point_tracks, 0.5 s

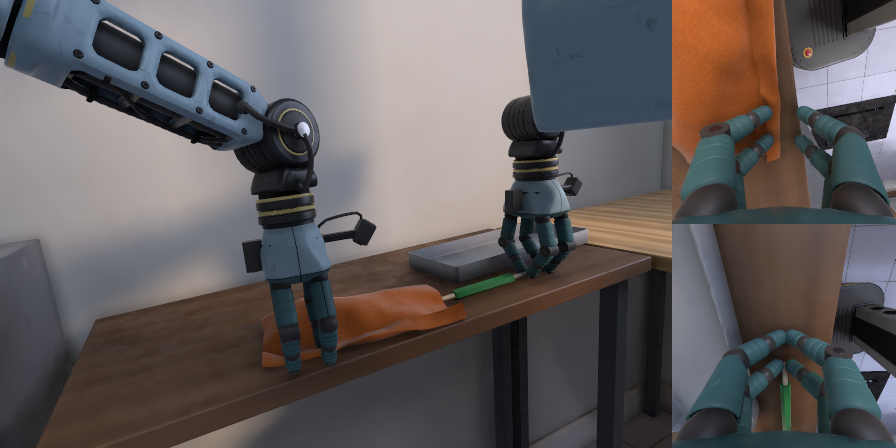R 307 64 584, 10 98 18, 39 13 -91, 0, tips 19 -4 131, 19 8 131, -19 9 130, -19 -8 130. L -30 131 404, 14 99 10, 23 7 -97, 24, tips 18 20 132, 19 -20 131, -19 -20 131, -19 20 131. Base. Camera 216, -11 -98 -18
0: (534.1, 186.7, 0.562)
1: (528.9, 262.9, 0.593)
2: (540.1, 265.9, 0.575)
3: (0.019, -0.004, 0.131)
4: (0.019, 0.008, 0.131)
5: (-0.019, 0.009, 0.130)
6: (-0.019, -0.008, 0.130)
10: (289.6, 235.7, 0.392)
11: (310.0, 354.8, 0.383)
12: (303.5, 338.9, 0.426)
13: (0.018, 0.020, 0.132)
14: (0.019, -0.020, 0.131)
15: (-0.019, -0.020, 0.131)
16: (-0.019, 0.020, 0.131)
base: (0.000, 0.000, 0.000)

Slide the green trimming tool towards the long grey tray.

0: (548.1, 184.7, 0.570)
1: (535.4, 258.0, 0.614)
2: (562.4, 264.9, 0.571)
3: (0.019, -0.022, 0.131)
4: (0.019, 0.023, 0.131)
5: (-0.019, 0.018, 0.131)
6: (-0.019, -0.018, 0.131)
10: (289.8, 236.5, 0.393)
11: (310.4, 355.6, 0.383)
12: (303.9, 339.5, 0.426)
15: (-0.019, -0.023, 0.131)
base: (0.000, 0.000, -0.001)
